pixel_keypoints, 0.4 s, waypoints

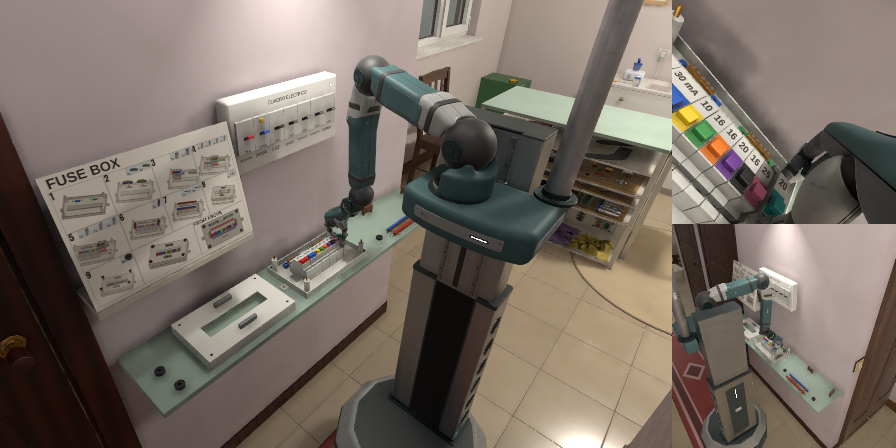R 4 38 1486, 10 77 63, -75 -36 56, 25, tips 15 19 124, 15 73 125, 6 44 63. Base. Camera 936, 3 -83 -56

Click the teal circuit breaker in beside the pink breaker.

R497479506503522508497517502t502523495i503476493m500500500 B501500500
